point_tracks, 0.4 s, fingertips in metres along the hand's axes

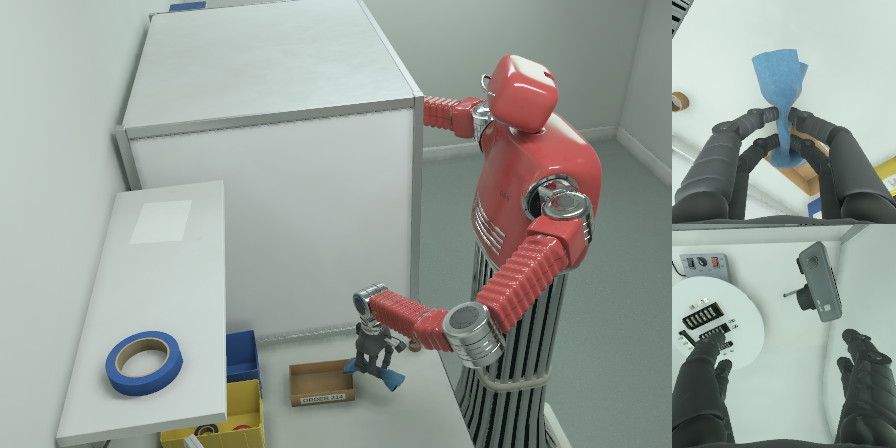R -6 -48 1888, 5 81 58, 15 57 -81, 126, tips 18 -74 147, 18 74 147, -18 74 147, -18 -74 147. L 100 374 1653, 6 81 58, -60 49 -64, 3, tips 18 8 146, 18 -11 146, -18 -9 146, -18 10 146. Camera 1365, -5 -81 -58
0: (330.7, 171.7, 1.819)
1: (329.5, 193.6, 1.947)
2: (336.7, 220.6, 1.829)
3 thumb: (0.018, -0.074, 0.147)
4 index: (0.018, 0.074, 0.147)
5 middle: (-0.018, 0.074, 0.147)
6 ring: (-0.018, -0.074, 0.147)
10: (372.6, 334.3, 1.584)
11: (371.1, 370.3, 1.646)
12: (376.0, 364.7, 1.661)
13 thumb: (0.018, 0.008, 0.146)
14 index: (0.018, -0.011, 0.146)
15 middle: (-0.018, -0.009, 0.146)
16 ring: (-0.018, 0.010, 0.146)

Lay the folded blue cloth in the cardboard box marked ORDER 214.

0: (330.7, 171.7, 1.819)
1: (329.6, 193.6, 1.948)
2: (336.7, 220.6, 1.829)
10: (343.8, 330.3, 1.603)
11: (344.8, 365.9, 1.665)
12: (346.6, 360.3, 1.680)
13 thumb: (0.018, 0.004, 0.145)
14 index: (0.018, -0.007, 0.144)
15 middle: (-0.018, -0.004, 0.144)
16 ring: (-0.018, 0.005, 0.145)
